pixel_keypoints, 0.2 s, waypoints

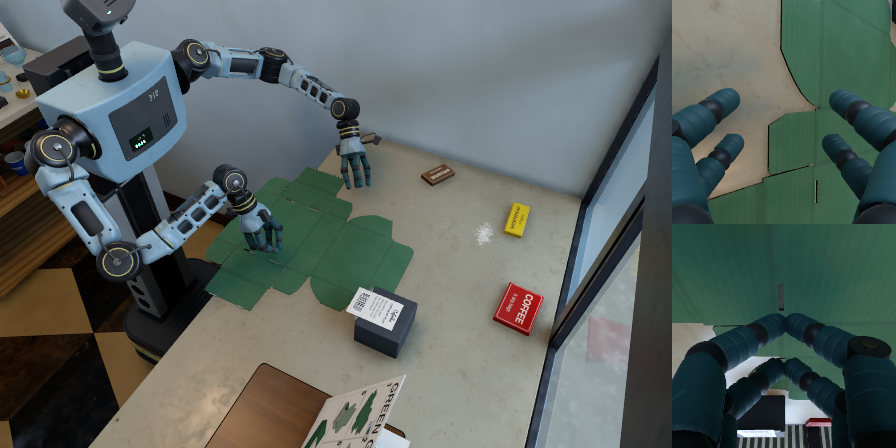R -169 61 1262, 39 76 52, 45 -65 61, 0, tips 18 -5 130, 19 8 130, -19 7 130, -19 -7 130. L 66 -122 1425, 18 98 5, -35 11 -93, 59, tips 19 38 131, 19 -37 131, -19 -38 131, -19 37 131. Base. Camera 1024, 0 -68 -73

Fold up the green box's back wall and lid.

R418450537432505541436498540t500502499i500497499m500497499r500503499 L527380510526435492530443501t500500500i500500500m500499500 B500500500
